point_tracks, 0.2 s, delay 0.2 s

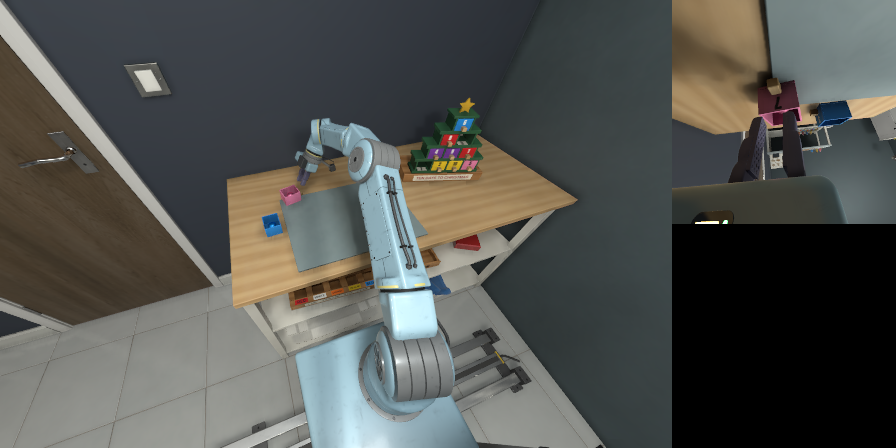R -126 -161 875, -41 78 47, 53 63 -58, 21. Base. Camera 625, 0 -66 -75
0: (313.4, 151.3, 0.818)
1: (299.5, 177.9, 0.886)
2: (304.2, 183.4, 0.863)
base: (0.000, 0.000, 0.000)

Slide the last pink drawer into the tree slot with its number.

0: (313.2, 152.9, 0.823)
1: (299.2, 179.1, 0.891)
2: (303.9, 184.7, 0.867)
